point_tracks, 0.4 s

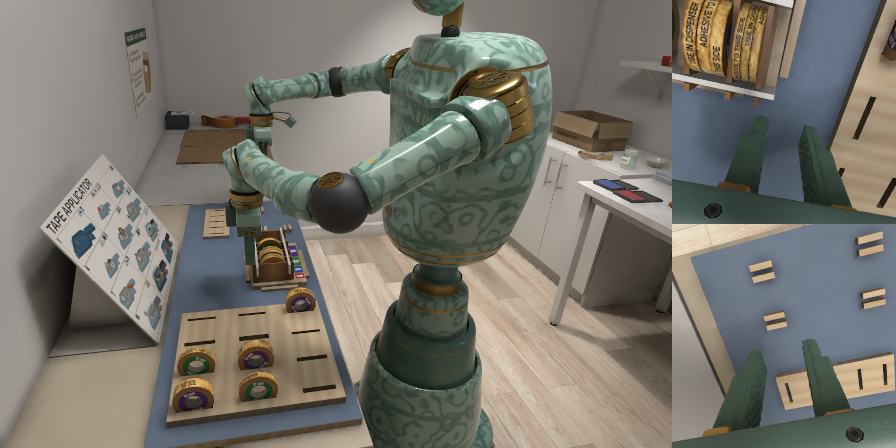R -215 -174 1351, -3 90 43, 20 43 -88, 30. L -186 67 983, -4 90 43, 21 43 -88, 26. Base. Camera 602, 4 -90 -43
0: (260.8, 124.2, 1.299)
1: (262.1, 161.7, 1.373)
2: (263.1, 167.0, 1.329)
10: (246.6, 203.0, 0.932)
11: (249.4, 259.3, 0.963)
12: (248.6, 249.0, 1.003)
base: (0.000, 0.000, 0.000)

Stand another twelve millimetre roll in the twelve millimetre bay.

0: (260.8, 124.2, 1.299)
1: (262.1, 161.7, 1.373)
2: (263.2, 167.1, 1.329)
10: (227.1, 224.0, 0.843)
11: (230.8, 285.4, 0.874)
12: (230.7, 273.0, 0.914)
